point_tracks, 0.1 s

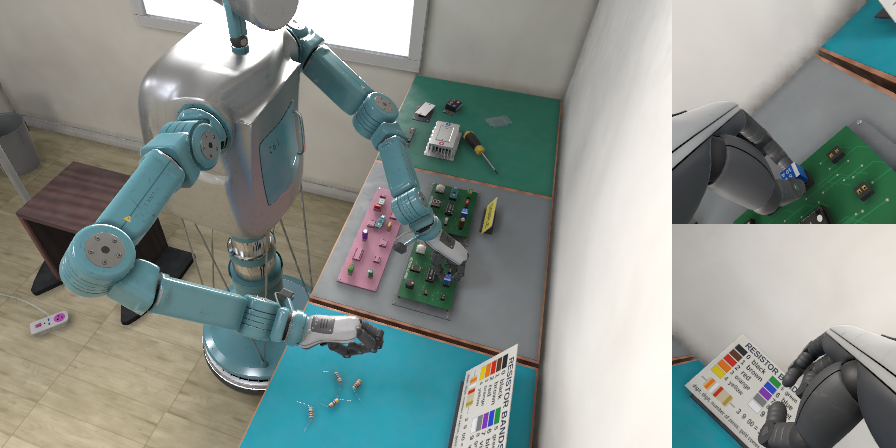R 62 241 966, 61 62 49, 78 -34 -53, 10, tips 17 29 107, 18 65 108, 6 43 74. L 273 129 1258, 6 71 70, -94 -19 27, 2, tips 15 -35 124, 16 -60 125, 7 -45 63. Base. Camera 1020, 0 -70 -72
0: (328.6, 317.2, 0.907)
1: (361.5, 353.0, 0.974)
2: (374.5, 349.6, 0.958)
3: (0.017, 0.029, 0.107)
4: (0.018, 0.065, 0.108)
5: (0.006, 0.043, 0.074)
10: (451.4, 242.2, 1.174)
11: (441.9, 274.7, 1.261)
12: (451.1, 276.7, 1.255)
13: (0.015, -0.035, 0.124)
14: (0.016, -0.060, 0.125)
15: (0.007, -0.045, 0.063)
base: (0.000, 0.000, 0.000)

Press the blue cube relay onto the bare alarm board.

0: (328.7, 317.4, 0.907)
1: (361.6, 353.1, 0.974)
2: (374.7, 349.8, 0.958)
3: (0.017, 0.028, 0.107)
5: (0.006, 0.044, 0.074)
10: (450.9, 242.5, 1.176)
11: (441.8, 275.0, 1.263)
12: (450.0, 276.8, 1.258)
13: (0.020, -0.070, 0.106)
14: (0.023, -0.025, 0.106)
15: (0.007, -0.045, 0.064)
